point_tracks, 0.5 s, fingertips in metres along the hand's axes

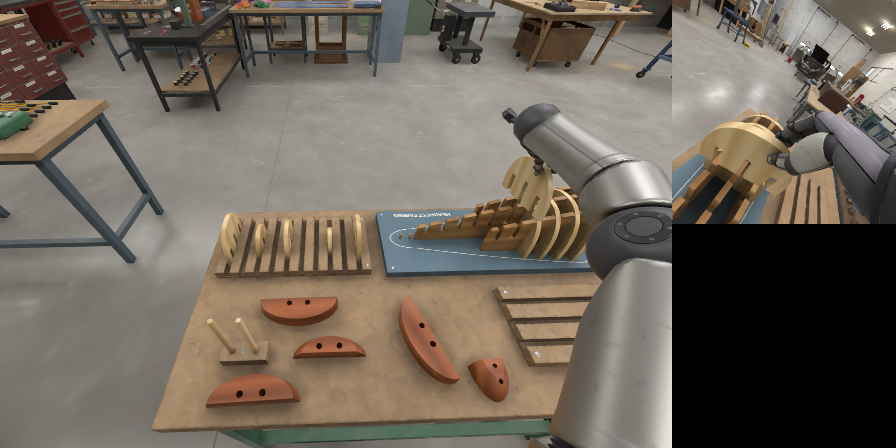R 478 -124 627, 18 43 88, 98 -16 -12, 7, tips 12 29 105, 21 47 105, 6 49 105, -8 36 47. Base. Camera 648, 0 -69 -72
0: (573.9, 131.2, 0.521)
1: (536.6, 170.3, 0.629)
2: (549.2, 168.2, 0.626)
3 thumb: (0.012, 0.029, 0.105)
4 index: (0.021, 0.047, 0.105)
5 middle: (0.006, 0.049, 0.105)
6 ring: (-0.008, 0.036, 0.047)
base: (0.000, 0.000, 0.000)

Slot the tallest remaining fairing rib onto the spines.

0: (576.1, 132.3, 0.522)
1: (539.9, 170.9, 0.630)
2: (549.2, 169.4, 0.627)
3 thumb: (0.016, 0.047, 0.098)
4 index: (0.018, 0.037, 0.101)
5 middle: (0.005, 0.043, 0.102)
